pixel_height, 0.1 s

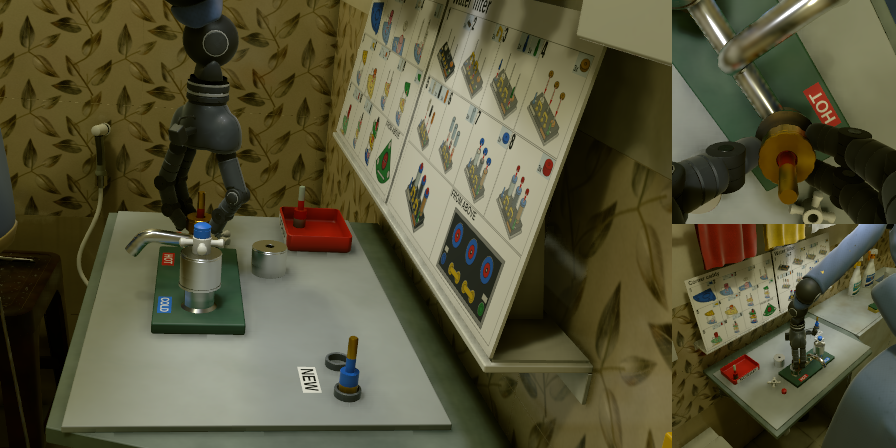R -161 416 1169, -1 100 0, -90 -1 44, 29, tips 0 -26 176, 15 25 178, -15 26 177. Camera 510, 3 33 94, 100 -10 0

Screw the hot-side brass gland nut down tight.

R199216095500528501485t500533485i500474490m500473490
